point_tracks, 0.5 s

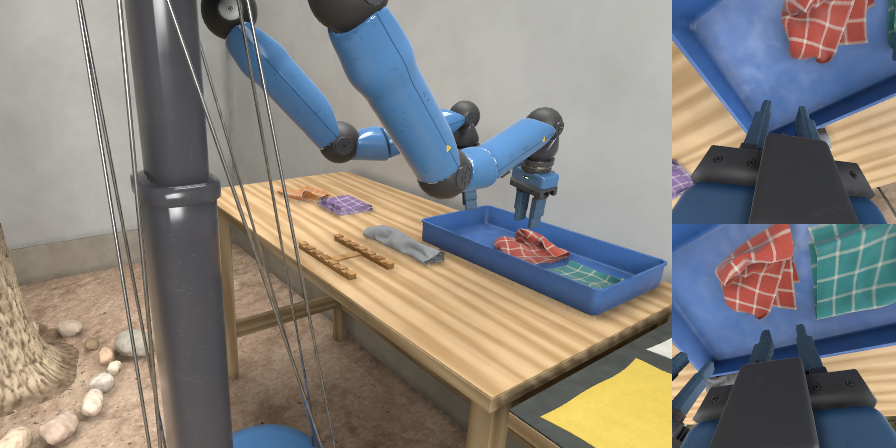R 448 -13 1153, 2 89 45, 42 40 -81, 34. L 347 -56 1280, 15 93 33, -9 34 -94, 35. Base. Camera 478, 1 -95 -32
0: (534.6, 169.3, 1.099)
1: (517.8, 213.1, 1.175)
2: (534.8, 222.2, 1.131)
10: (465.7, 156.3, 1.241)
11: (470.3, 204.6, 1.254)
12: (466.8, 198.3, 1.306)
base: (0.000, 0.000, 0.000)

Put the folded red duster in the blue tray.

0: (536.7, 170.3, 1.095)
1: (519.4, 214.0, 1.171)
2: (536.5, 223.3, 1.127)
10: (467.5, 156.6, 1.236)
11: (471.9, 205.1, 1.250)
12: (468.3, 198.6, 1.302)
base: (0.000, -0.081, -0.003)
